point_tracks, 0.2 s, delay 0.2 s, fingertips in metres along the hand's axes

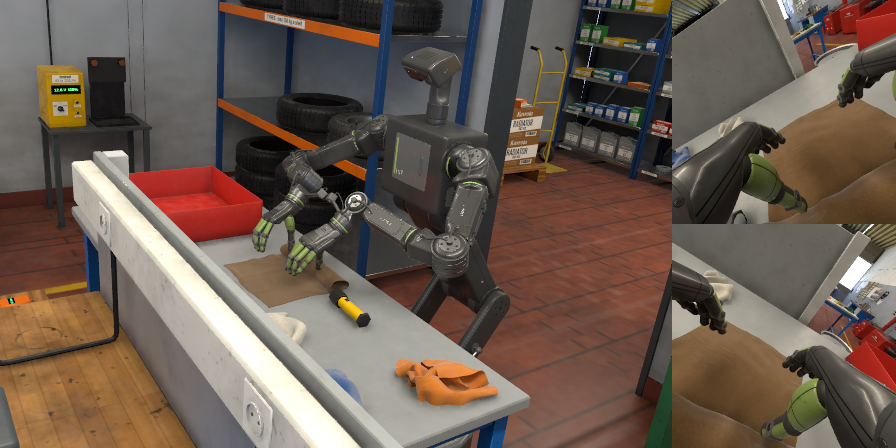R -173 67 1926, -11 99 13, -79 -1 -61, 85, tips 15 -3 125, 21 96 126, 4 98 126, -13 97 122, -28 97 106. L -86 116 1818, -30 87 40, 80 0 60, 84, tips 15 1 126, 21 -97 126, 4 -97 126, -13 -96 122, -28 -96 107. Base. Camera 1670, 8 -93 -36
0: (279.3, 205.3, 1.910)
1: (290.3, 246.0, 1.958)
2: (259.7, 246.5, 1.894)
3 thumb: (0.015, -0.003, 0.125)
4 index: (0.021, 0.096, 0.126)
5 middle: (0.004, 0.098, 0.126)
6 ring: (-0.013, 0.097, 0.122)
7 little: (-0.028, 0.097, 0.106)
10: (316.2, 227.3, 1.770)
11: (319.1, 264.5, 1.849)
12: (287.9, 266.1, 1.787)
13 thumb: (0.015, 0.001, 0.126)
14 index: (0.021, -0.097, 0.126)
15 middle: (0.004, -0.097, 0.126)
16 ring: (-0.013, -0.096, 0.122)
17 little: (-0.028, -0.096, 0.107)
base: (0.000, 0.000, 0.000)

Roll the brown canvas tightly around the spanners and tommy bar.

0: (297.6, 202.3, 1.945)
1: (301.9, 243.9, 1.980)
2: (276.8, 240.7, 1.922)
3 thumb: (0.015, 0.005, 0.124)
4 index: (0.021, 0.089, 0.125)
5 middle: (0.004, 0.091, 0.126)
6 ring: (-0.013, 0.090, 0.122)
7 little: (-0.028, 0.093, 0.108)
10: (335.3, 223.6, 1.805)
11: (331.5, 262.1, 1.873)
12: (304.8, 259.5, 1.813)
13 thumb: (0.015, -0.003, 0.124)
14 index: (0.021, -0.089, 0.125)
15 middle: (0.004, -0.090, 0.125)
16 ring: (-0.013, -0.089, 0.122)
17 little: (-0.027, -0.092, 0.108)
